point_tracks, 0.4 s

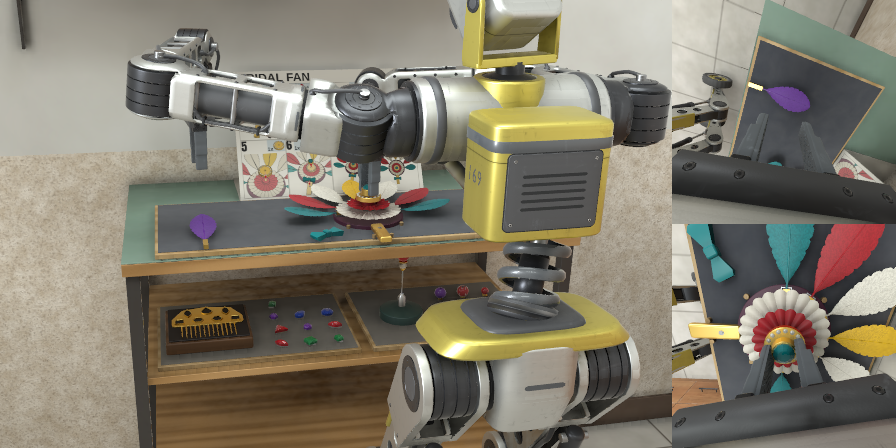R 66 -74 1650, -1 94 33, -46 -30 84, 27. L -255 -120 1517, -1 94 34, -32 -33 89, 40. Base. Camera 561, 1 -94 -34
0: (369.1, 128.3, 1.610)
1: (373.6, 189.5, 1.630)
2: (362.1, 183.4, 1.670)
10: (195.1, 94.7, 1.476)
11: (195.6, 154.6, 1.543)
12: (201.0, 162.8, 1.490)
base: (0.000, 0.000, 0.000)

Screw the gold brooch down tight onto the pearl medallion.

0: (369.1, 128.3, 1.610)
1: (364.0, 188.9, 1.633)
2: (371.4, 183.9, 1.667)
10: (195.1, 94.4, 1.476)
11: (195.6, 154.3, 1.543)
12: (201.0, 162.5, 1.490)
